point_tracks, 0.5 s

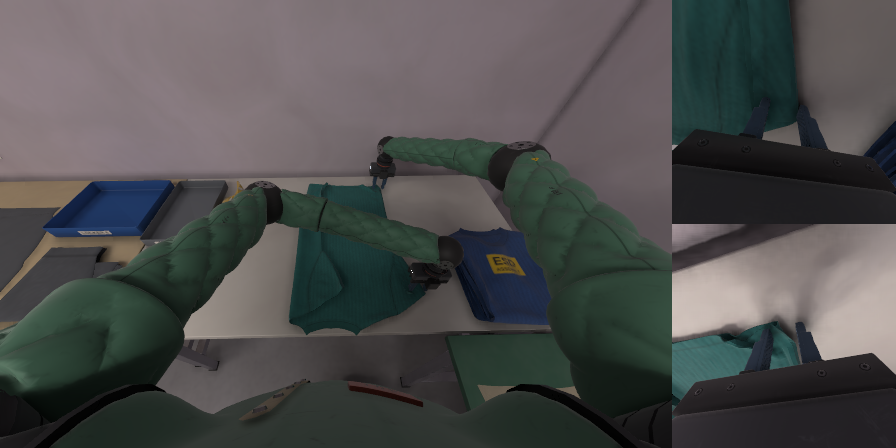R 207 -185 1094, -5 65 76, 100 3 5, 33. L 277 211 750, -6 65 76, 100 2 5, 39. Base. Head 0 49. Camera 724, 0 -65 -76
0: (382.5, 164.2, 1.004)
1: (371.9, 185.0, 1.093)
2: (382.6, 185.3, 1.096)
10: (431.2, 268.1, 0.660)
11: (426.2, 286.0, 0.752)
12: (409.0, 285.9, 0.749)
base: (0.000, 0.000, 0.000)
head: (0.000, 0.850)

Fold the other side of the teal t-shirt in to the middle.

0: (382.2, 165.1, 1.007)
1: (371.7, 185.7, 1.096)
2: (382.4, 186.1, 1.099)
10: (430.7, 269.0, 0.662)
11: (425.7, 286.8, 0.755)
12: (408.6, 286.6, 0.752)
head: (0.000, 0.847)
